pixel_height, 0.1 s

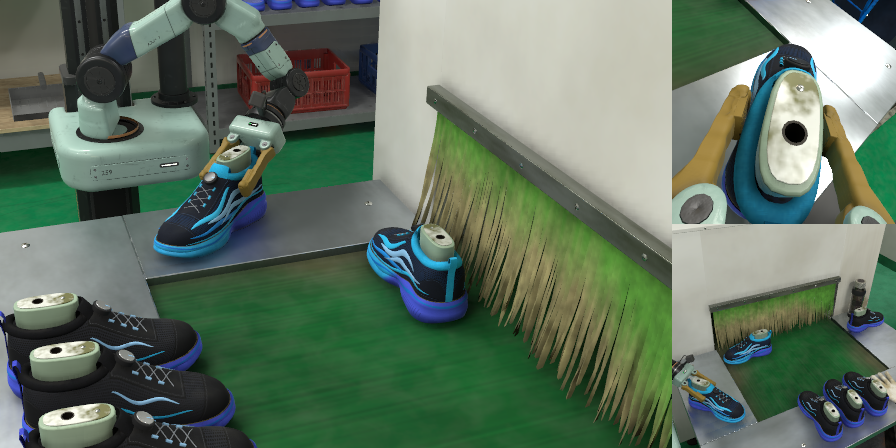R -164 632 1366, -42 46 -78, -88 1 47, 60. Camera 710, 1 46 89, 100 -2 0

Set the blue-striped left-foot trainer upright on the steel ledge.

R226181075501500500540
